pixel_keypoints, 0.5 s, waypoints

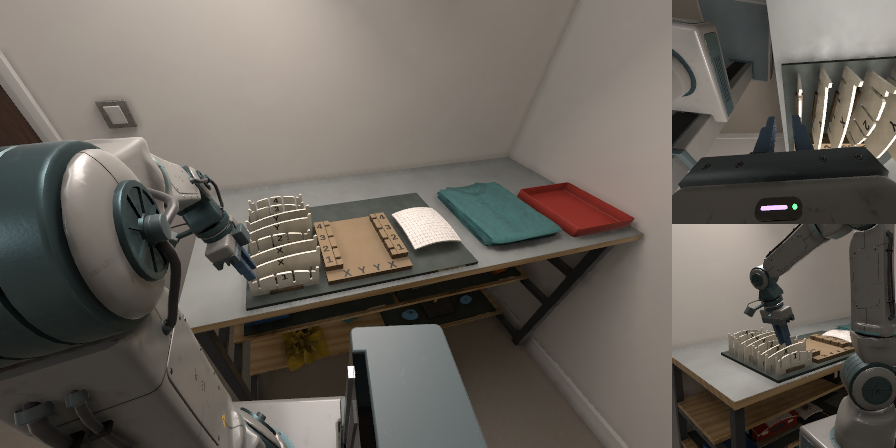R -196 105 587, 32 73 60, -24 -55 80, 22. Base. Head -93 39. Camera 593, 0 -77 -63

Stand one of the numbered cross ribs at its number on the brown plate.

R407518584444567582443549575 B500500500
